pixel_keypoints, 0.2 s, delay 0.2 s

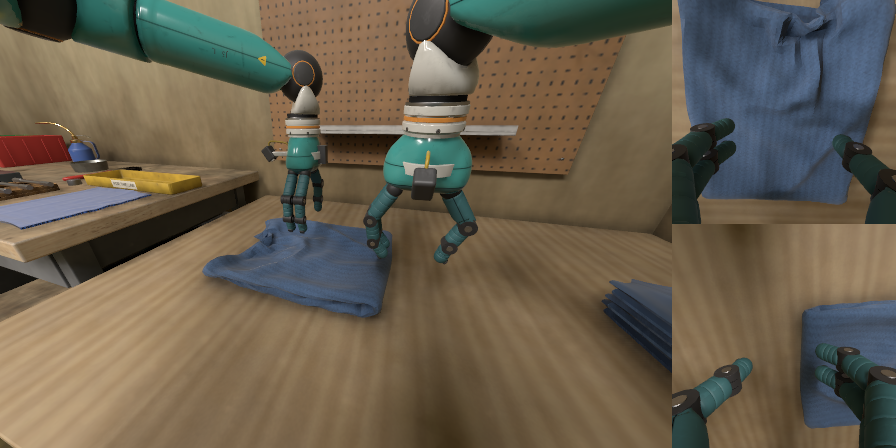R 103 33 306, 3 86 50, -95 -13 28, 59, tips 0 -39 145, 12 37 146, -12 37 146. L -56 -21 456, 1 91 41, 28 -39 88, 92, tips 0 55 146, 12 -54 147, -12 -54 147. Base. Head 42 24. Camera 274, 0 -91 -41

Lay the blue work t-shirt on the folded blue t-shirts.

R578401514597539510535526513t500500500i500500500m500500500 L468391501481470506459500494t500500500i500500500m500500500 B505489501 E499500
